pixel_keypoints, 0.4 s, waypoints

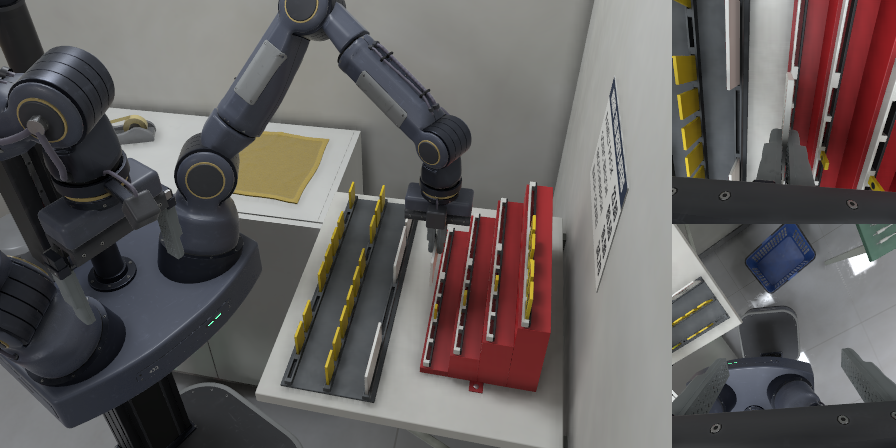R -222 58 713, 5 75 66, -63 54 -56, 110. L 181 38 1186, 5 75 66, 97 12 -21, 4. Base. Camera 978, -6 -75 -66

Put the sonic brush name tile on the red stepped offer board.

R263449500 L671359490668444491657442490 B500500500
